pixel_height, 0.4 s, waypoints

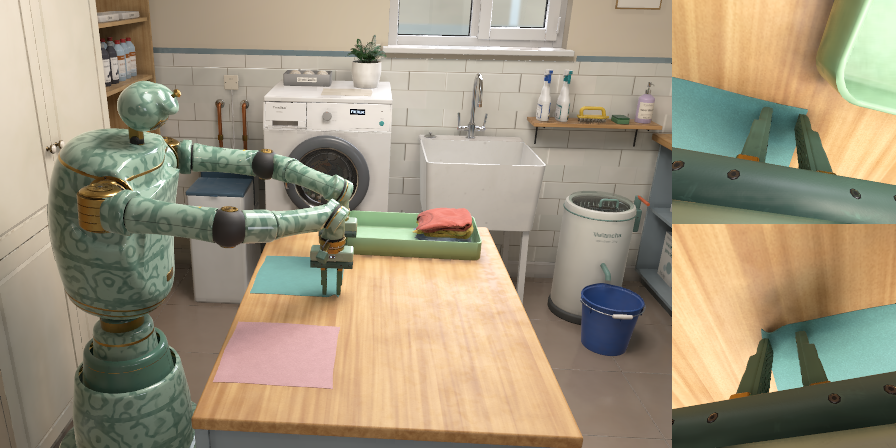R -1 765 1497, 0 100 1, -100 0 6, 26. L 15 764 1710, 1 100 -1, 100 -1 -7, 26. Base. Camera 778, 0 36 93, 100 -1 0

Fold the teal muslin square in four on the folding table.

R329290010500500500490 L335257012500500500490 B500500500
